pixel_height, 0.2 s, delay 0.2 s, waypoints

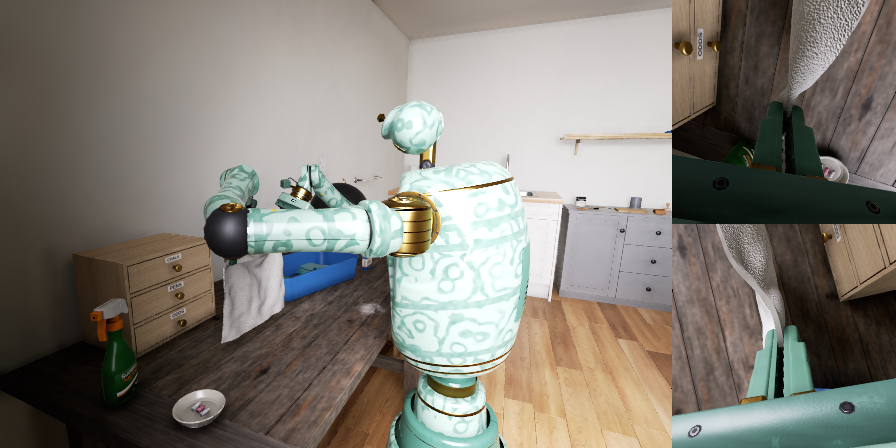R -174 252 1127, -46 82 -35, -84 -28 46, 3. L -273 277 926, -20 97 16, 87 25 -43, 5. Base. Camera 539, 0 19 98, 100 0 0

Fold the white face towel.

R282239267498499499501 L234266242498500498499 B500500500
